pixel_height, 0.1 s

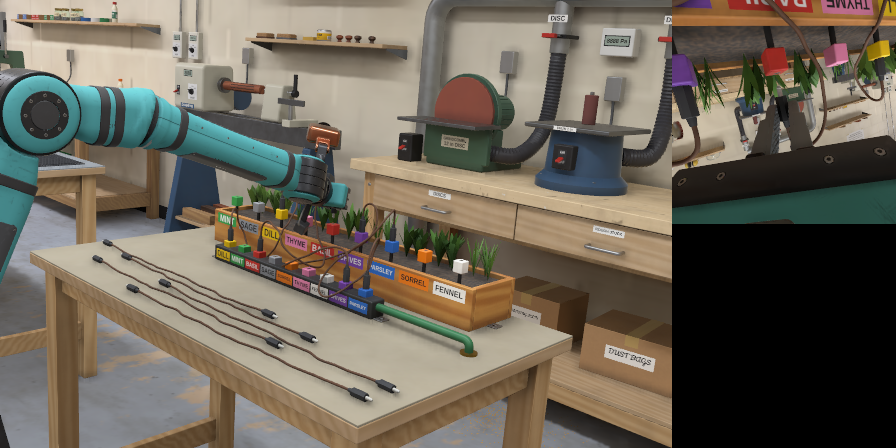R 15 333 1687, 28 39 88, -95 0 31, 13. Camera 505, 1 22 98, 100 -6 0

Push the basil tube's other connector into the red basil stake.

R333204170501500500488
